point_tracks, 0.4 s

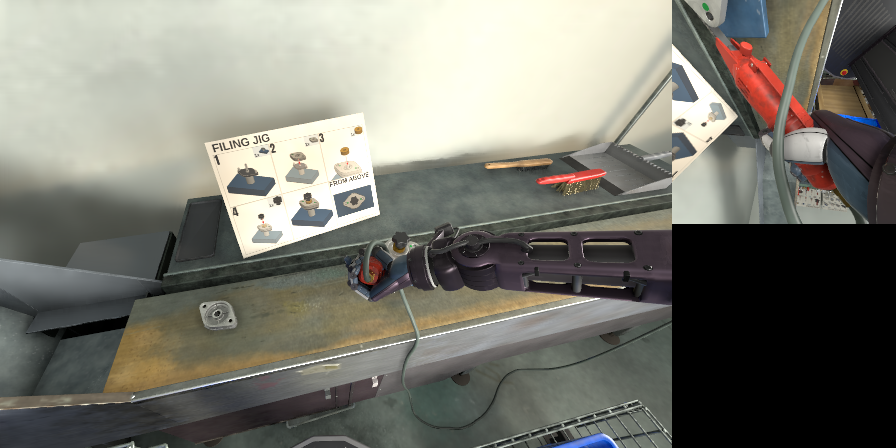R 15 60 458, -89 -38 25, -23 86 47, 0, tips 46 50 81, 21 42 97, 6 21 71, -6 22 74, -16 24 70. Base. Head 22 45. Camera 578, 0 -71 -71
0: (411.8, 289.5, 0.427)
1: (345.2, 253.8, 0.453)
2: (342.4, 263.1, 0.463)
3: (0.046, 0.050, 0.081)
4: (0.021, 0.042, 0.097)
5: (0.006, 0.021, 0.071)
6: (-0.006, 0.022, 0.074)
7: (-0.016, 0.024, 0.070)
base: (0.000, 0.000, 0.000)
head: (0.376, 0.787)

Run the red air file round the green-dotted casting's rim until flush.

0: (400.0, 283.5, 0.421)
1: (339.8, 240.9, 0.462)
2: (336.6, 250.2, 0.471)
3: (0.039, 0.064, 0.069)
4: (0.018, 0.036, 0.094)
5: (0.006, 0.022, 0.067)
6: (-0.006, 0.022, 0.072)
7: (-0.013, 0.021, 0.063)
head: (0.375, 0.787)
